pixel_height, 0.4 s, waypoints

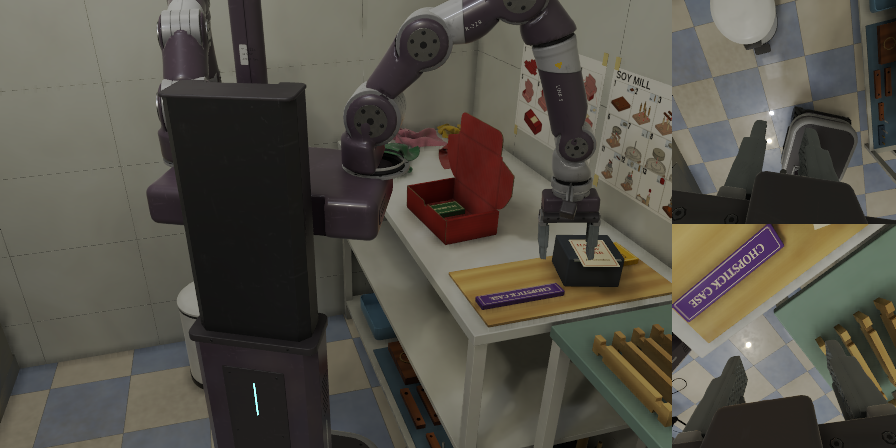R 423 590 975, 8 100 -1, 98 -8 -20, 74. L -350 598 1575, 2 100 8, 98 0 -19, 32. Base. Camera 768, -2 47 88, 100 3 0

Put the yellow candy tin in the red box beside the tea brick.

R565250178 L219153170500500500500 B475466623
